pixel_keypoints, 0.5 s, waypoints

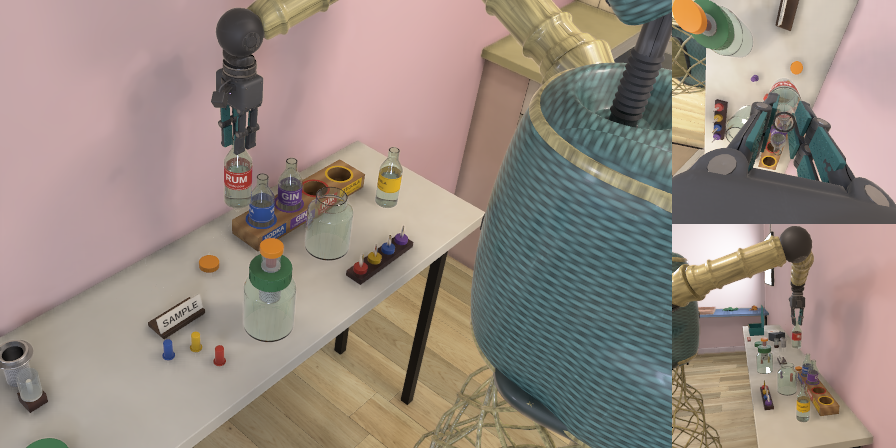R -196 -172 1544, -9 77 63, -73 -48 48, 24. Base. Camera 1197, 8 -77 -63

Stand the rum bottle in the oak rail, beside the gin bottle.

R464230579465309580458303572 B500500500
